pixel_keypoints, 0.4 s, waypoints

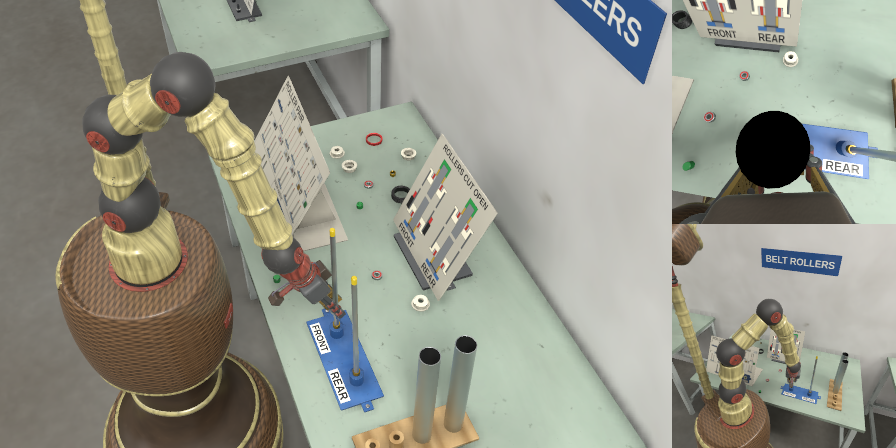R -3 191 1767, 38 47 80, 49 63 -60, 26. Base. Camera 1539, -3 -68 -73

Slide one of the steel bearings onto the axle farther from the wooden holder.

R478610521495630518502647522 B500500500
